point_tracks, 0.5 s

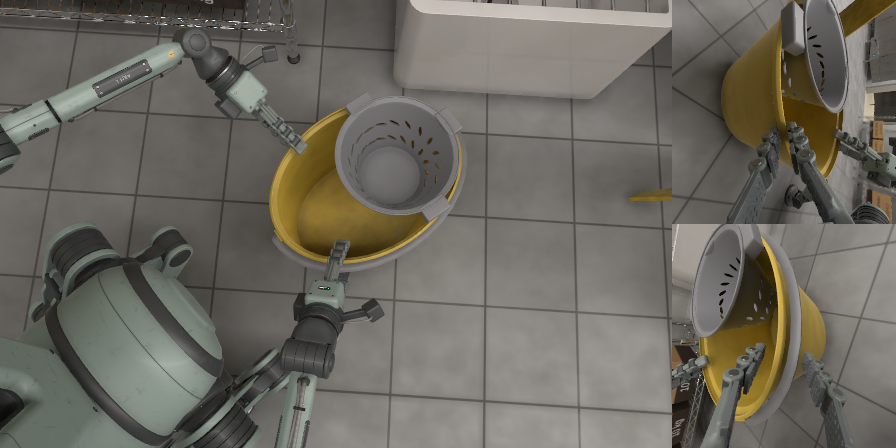R 11 70 963, 20 -47 86, 1 88 48, 56. L -77 -148 994, 62 57 54, 49 26 -83, 11. Camera 1209, 0 -20 -98
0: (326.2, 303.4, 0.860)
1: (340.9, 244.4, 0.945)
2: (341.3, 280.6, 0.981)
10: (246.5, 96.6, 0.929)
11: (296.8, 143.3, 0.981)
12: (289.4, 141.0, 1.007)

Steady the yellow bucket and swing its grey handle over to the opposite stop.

0: (323.7, 296.0, 0.850)
1: (340.9, 239.2, 0.938)
2: (342.3, 276.9, 0.971)
10: (246.2, 96.2, 0.930)
11: (296.5, 142.5, 0.982)
12: (289.8, 140.6, 1.006)
